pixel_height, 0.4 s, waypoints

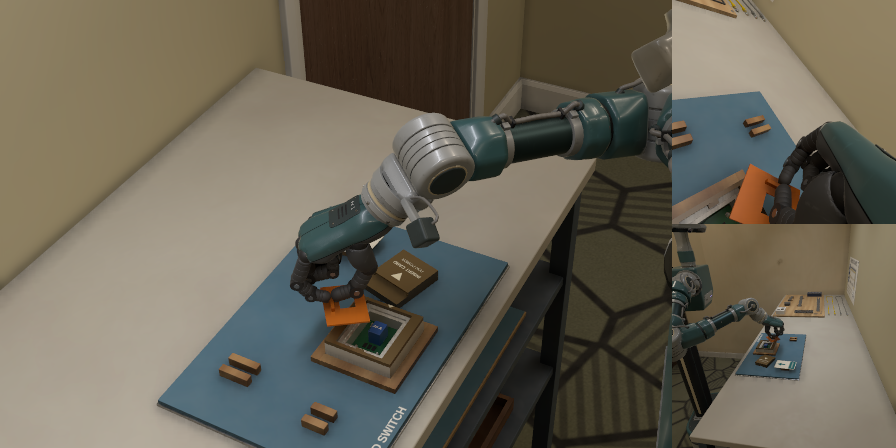R -56 848 883, -10 99 -4, -99 -10 -4, 0, tips 18 38 107, 19 52 108, 7 45 62, -10 43 56, -22 42 51. Camera 920, -4 64 77, 100 6 0

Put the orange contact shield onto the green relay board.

R354299070499558501500t503520487i504482486m500500500r500500500l500500500
